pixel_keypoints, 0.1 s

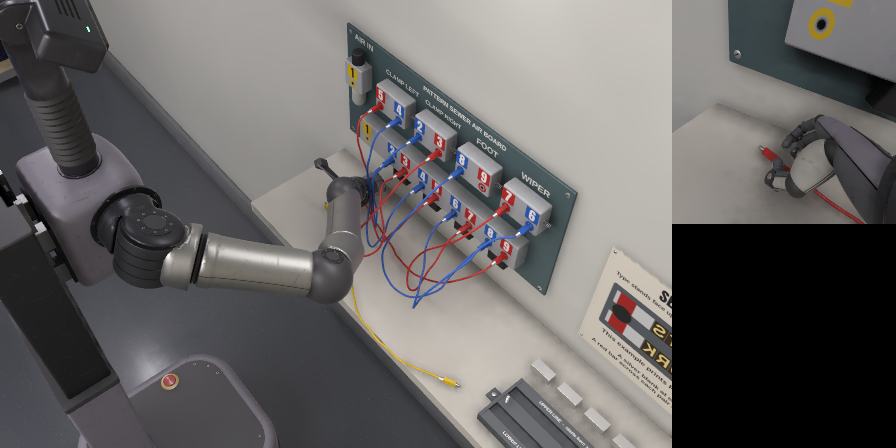R 54 -75 1682, -23 19 95, 87 -41 29, 9, tips 14 24 90, 14 55 92, 5 37 62, -8 34 55. Base. Camera 1269, -4 -63 -77

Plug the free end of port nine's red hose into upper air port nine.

R537432510515457508529447510t500500500i500500500m500500499r500500500 B500500500
